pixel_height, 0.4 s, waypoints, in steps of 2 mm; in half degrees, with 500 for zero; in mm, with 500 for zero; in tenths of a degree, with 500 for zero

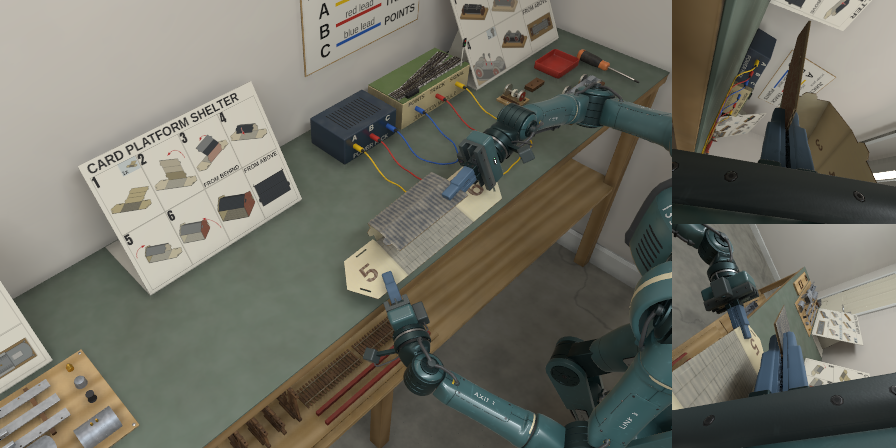R 200 809 873, -68 31 -67, -37 -93 -6, 1. L 85 968 800, -25 -12 96, -25 -95 -19, 1. Base. Camera 1894, -1 71 70, 100 2 0

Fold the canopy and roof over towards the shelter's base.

R445195535536482521501 L387276467480501517501
